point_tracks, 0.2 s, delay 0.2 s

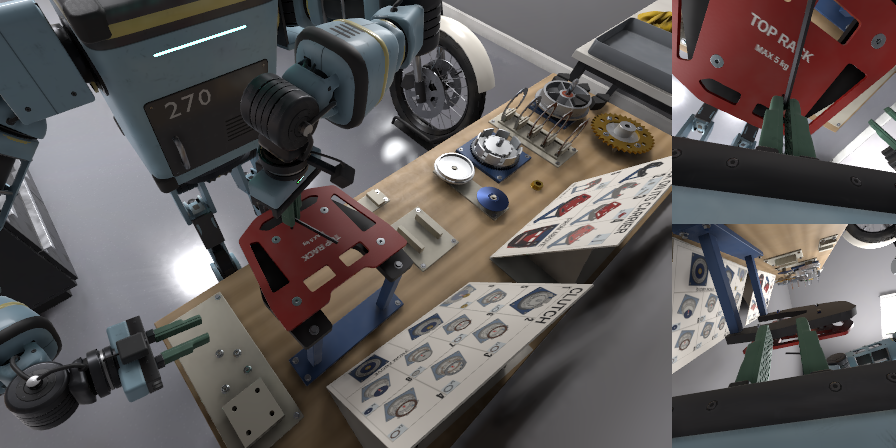R -235 182 598, 80 -27 54, -54 -70 46, 26. L -75 -13 588, -4 57 82, -53 68 -50, 4. Base. Camera 771, 5 -57 -82
0: (116.8, 363.9, 0.533)
1: (201.9, 341.5, 0.587)
2: (192.0, 318.6, 0.608)
10: (285.0, 164.1, 0.489)
11: (285.8, 220.0, 0.581)
12: (294.5, 210.2, 0.594)
base: (0.000, 0.000, 0.000)

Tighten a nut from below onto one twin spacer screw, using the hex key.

0: (142.8, 390.6, 0.590)
1: (213.0, 358.9, 0.669)
2: (199.0, 341.7, 0.686)
10: (263.7, 166.9, 0.493)
11: (271.4, 222.2, 0.585)
12: (272.8, 212.5, 0.596)
